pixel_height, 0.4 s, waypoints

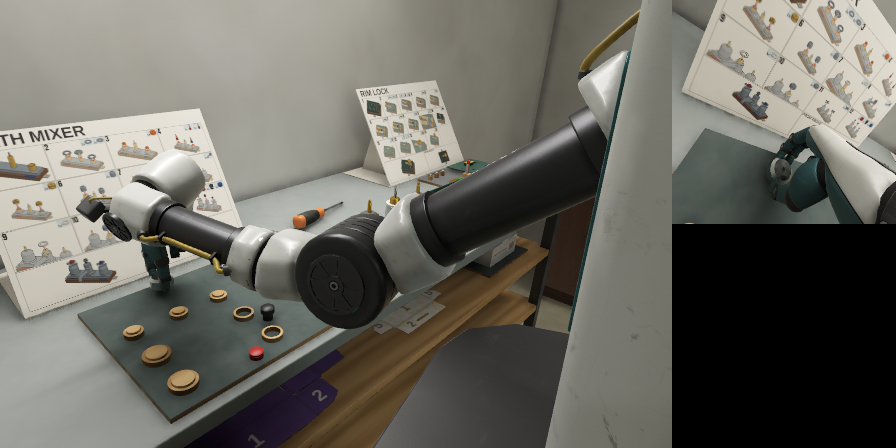R -285 395 677, 0 100 0, -51 0 86, 30, tips 15 25 124, 24 70 125, 6 69 125, -9 40 62, -21 39 56. Base. Camera 434, 1 39 92, 100 -2 0

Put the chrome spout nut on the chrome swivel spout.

R204244081500489500485t502520494i498488497m500488496r499500496l500501497 B500500500
